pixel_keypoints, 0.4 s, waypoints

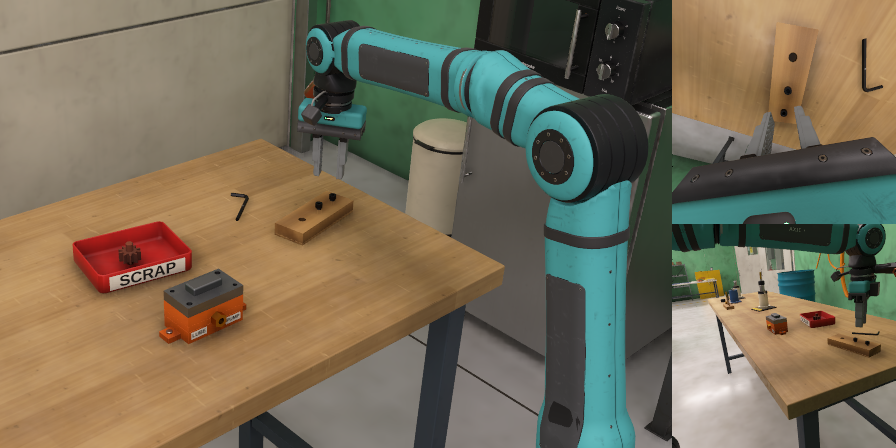R -12 -96 1735, -6 88 48, -98 -15 16, 30. Camera 850, 6 -87 -48

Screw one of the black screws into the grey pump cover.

R501346521511441522483435520
